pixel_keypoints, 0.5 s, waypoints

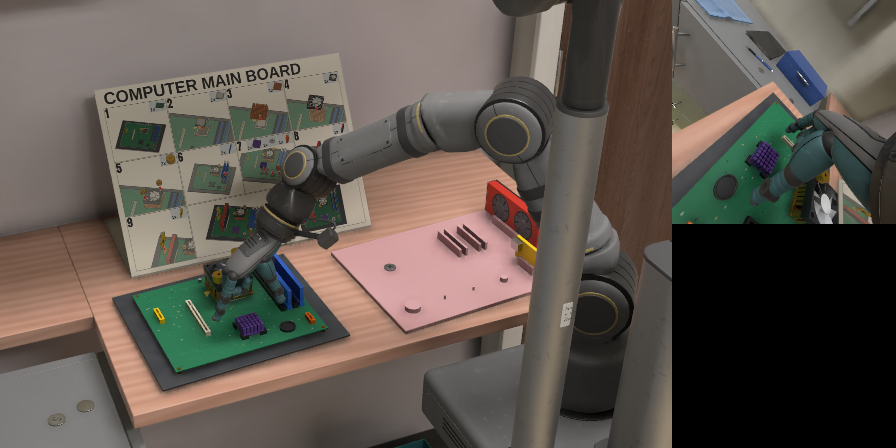R -126 118 1533, -1 85 52, -89 23 -38, 60, tips 13 -10 103, 13 88 104, 6 37 62. Base. Camera 1831, 1 -85 -52

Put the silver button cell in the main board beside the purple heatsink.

R430494510449593506414607513t500519490i499480488m500500500 B500500500
